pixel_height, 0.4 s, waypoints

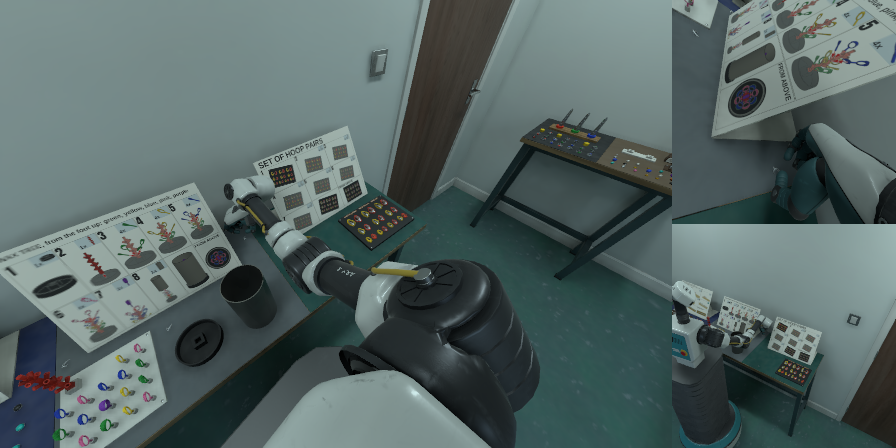R -328 618 522, 0 100 8, -100 1 -7, 8, tips 18 31 106, 18 64 108, 6 44 74, -10 41 66, -21 39 59. Base. Head -48 47. Camera 664, 0 74 68, 100 -1 0

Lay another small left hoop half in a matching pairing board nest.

R241234029503504501501t500500500i500499500m500500500r500500500l500500500 B500500500
